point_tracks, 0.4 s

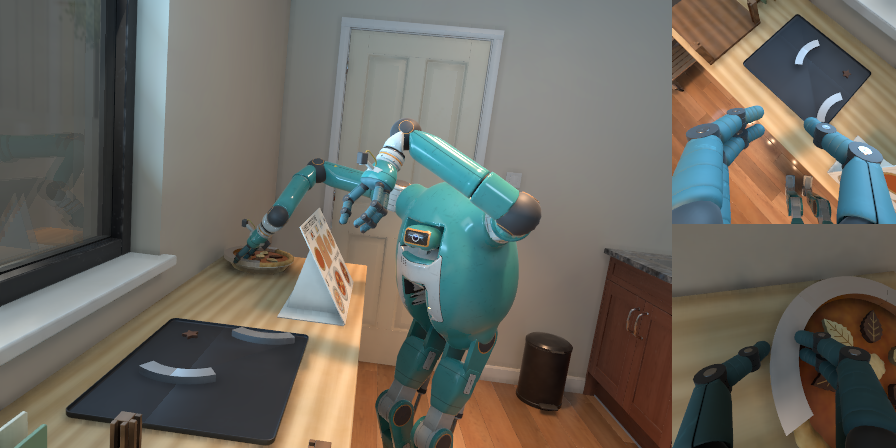R -345 121 1691, -64 62 45, 33 -31 89, 29, tips 0 -24 145, 12 20 146, -12 25 147. L 38 -7 1017, -51 84 -19, -59 -18 79, 44, tips 0 31 145, 12 -30 146, -12 -30 147. Base. Camera 496, 10 -98 -17
0: (258.1, 236.1, 1.636)
1: (235.9, 259.0, 1.669)
2: (242.9, 253.9, 1.713)
3: (0.000, -0.024, 0.145)
4: (0.012, 0.020, 0.146)
5: (-0.012, 0.025, 0.147)
10: (380.0, 174.4, 1.040)
11: (343.7, 217.1, 1.042)
12: (361.9, 222.3, 0.992)
13: (0.000, 0.031, 0.145)
14: (0.012, -0.030, 0.146)
15: (-0.012, -0.030, 0.147)
base: (0.000, 0.000, 0.000)

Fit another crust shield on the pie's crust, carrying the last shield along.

0: (259.9, 222.8, 1.631)
1: (236.2, 247.4, 1.652)
2: (244.4, 241.1, 1.710)
3: (0.000, -0.031, 0.145)
4: (0.012, 0.030, 0.147)
5: (-0.012, 0.030, 0.147)
10: (380.1, 174.3, 1.040)
11: (343.9, 216.9, 1.042)
12: (361.9, 222.1, 0.993)
13: (0.000, 0.030, 0.145)
15: (-0.012, -0.029, 0.147)
